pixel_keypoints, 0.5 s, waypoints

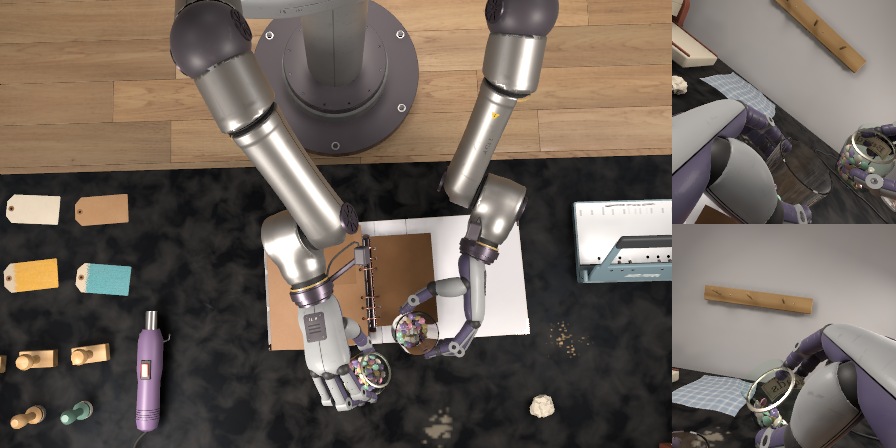R 47 233 890, 51 60 61, -12 76 -64, 57, tips 18 13 137, 26 86 138, 5 88 138, -15 85 134. L 139 175 960, -84 50 21, -49 -86 11, 61, tips 17 -14 137, 26 -92 138, 5 -91 138, -15 -87 134. Camera 1076, -1 -11 -99

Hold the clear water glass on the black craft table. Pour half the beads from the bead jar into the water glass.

R454701536513710511505768538t501528495i499486498m500490498r500496499 L648612499576647497599697499t503475496i502513499m500511497r497501500
